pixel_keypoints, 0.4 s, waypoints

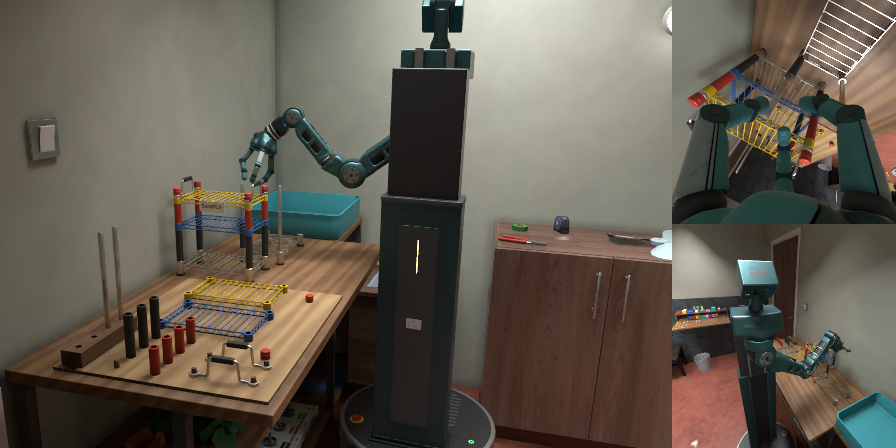R -275 -150 1908, -32 95 -2, 89 30 -33, 41, tips 0 -29 153, 25 14 153, -25 15 153. Base. Camera 603, 2 -97 -24

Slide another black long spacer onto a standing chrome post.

R415354476399404484417411481t500500500i501500500m500500500 B500500500
